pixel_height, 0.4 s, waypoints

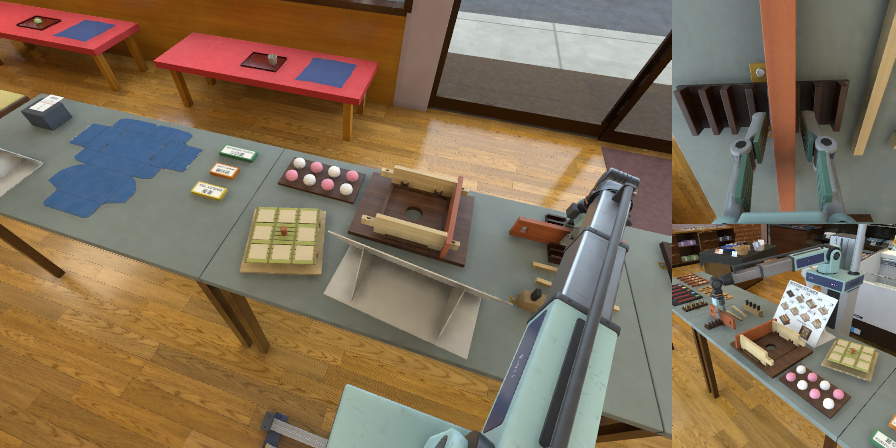R 720 831 589, 0 100 0, -32 0 -95, 34. Base. Camera 886, 0 79 61, 100 0 0

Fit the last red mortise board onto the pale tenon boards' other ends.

R563237046500499499500 B500500500
